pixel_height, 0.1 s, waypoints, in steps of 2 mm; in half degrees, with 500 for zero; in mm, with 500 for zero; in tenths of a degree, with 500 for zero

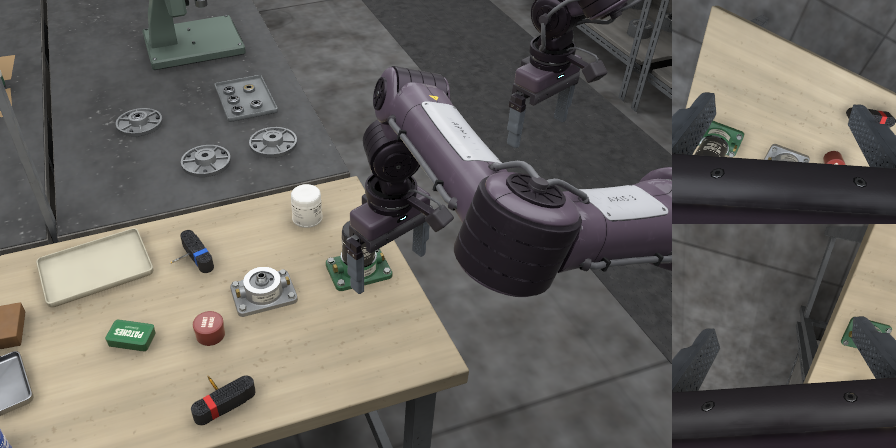R 324 683 1015, 0 100 0, -79 0 -62, 110. L 57 740 746, 0 100 0, -79 0 -62, 110. Base. Camera 1859, -2 66 75, 100 3 0

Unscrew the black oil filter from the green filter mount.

R537125588 L388264560500500500500 B509490520
